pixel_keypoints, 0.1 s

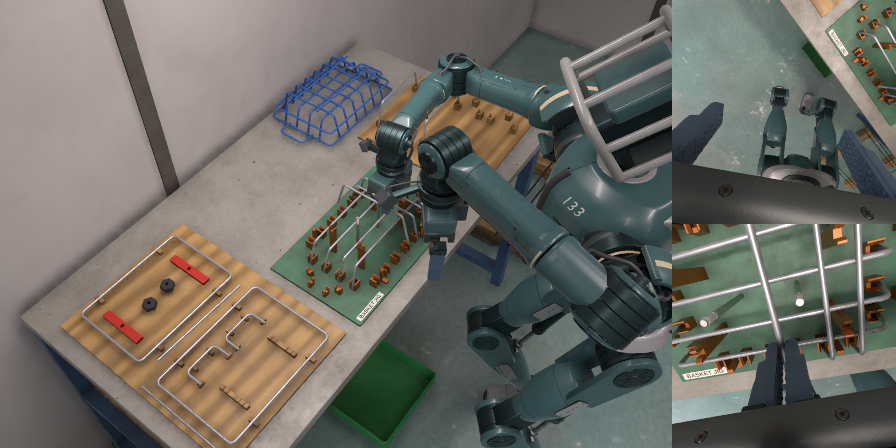R 120 -40 1540, 0 67 74, 61 -58 53, 5. L 159 33 1091, 3 64 77, 3 -77 64, 110. Base. Camera 1290, -3 -64 -77

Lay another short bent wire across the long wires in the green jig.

R553421504548480505552473503 L601455500 B500500500
